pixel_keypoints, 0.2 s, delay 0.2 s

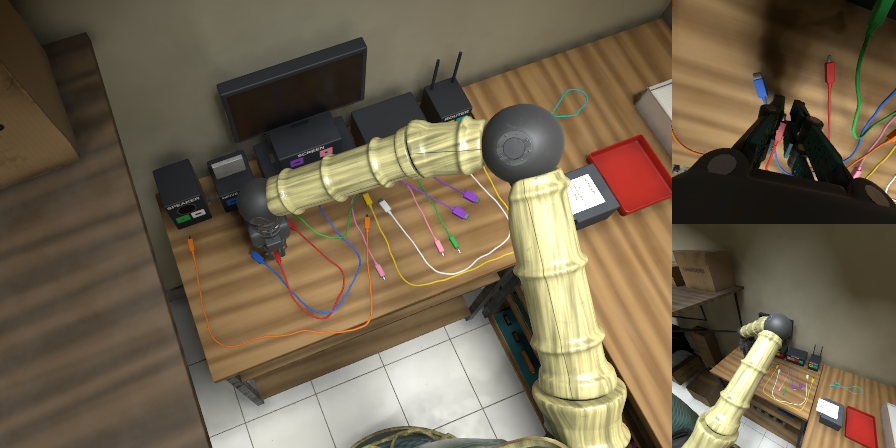R -137 48 1331, 1 39 92, 94 -33 13, 11. Camera 1320, -1 -38 -92

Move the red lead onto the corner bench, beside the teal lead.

R445506420446541428455536427
